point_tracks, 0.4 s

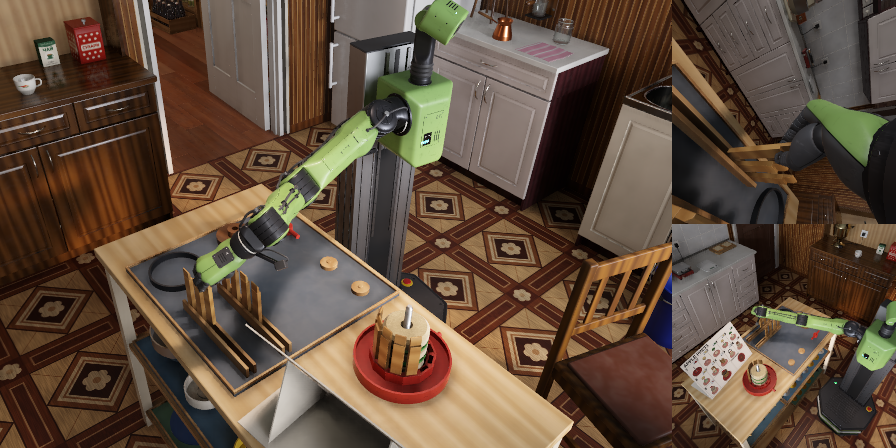R -292 140 1353, -41 44 80, -74 35 -58, 0, tips 15 37 124, 16 58 126, 7 44 67, -10 41 60. Base. Camera 1093, 3 -80 -59
0: (220.1, 264.1, 1.257)
1: (210.2, 282.7, 1.359)
2: (202.7, 286.3, 1.347)
3: (0.015, 0.037, 0.124)
4: (0.016, 0.058, 0.126)
5: (0.007, 0.044, 0.067)
6: (-0.010, 0.041, 0.060)
base: (0.000, 0.000, 0.000)

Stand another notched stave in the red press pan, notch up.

0: (241.8, 263.5, 1.232)
1: (227.3, 283.6, 1.330)
2: (220.7, 288.4, 1.317)
3: (0.016, 0.043, 0.123)
4: (0.017, 0.053, 0.124)
